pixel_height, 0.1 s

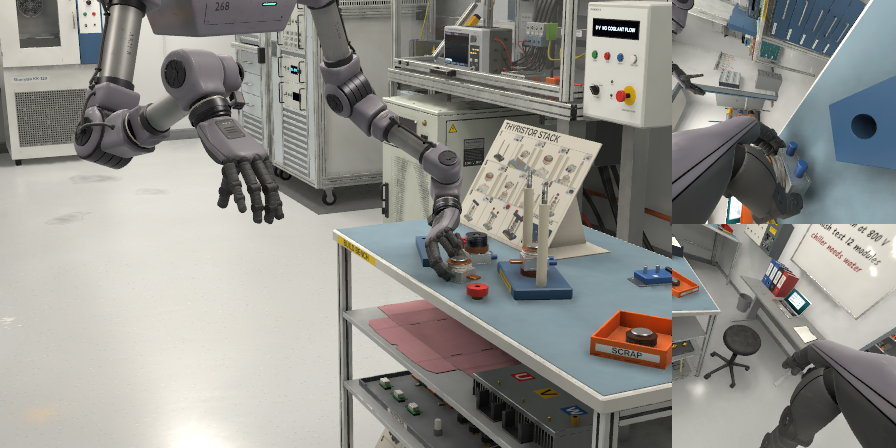R -139 344 1436, 0 100 0, 71 0 -71, 96, tips 15 -12 123, 26 105 124, 5 106 125, -16 106 122, -40 102 103. L 256 638 2040, 46 76 -45, 69 1 72, 46, tips 15 -17 124, 23 -78 125, 5 -78 125, -11 -40 59, -27 -38 54. Base. Camera 657, 0 25 97, 100 1 0

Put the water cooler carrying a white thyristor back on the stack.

R247206313 L457264032501498499485t502473493i499515497m500516496r500499498l500499499 B500500500
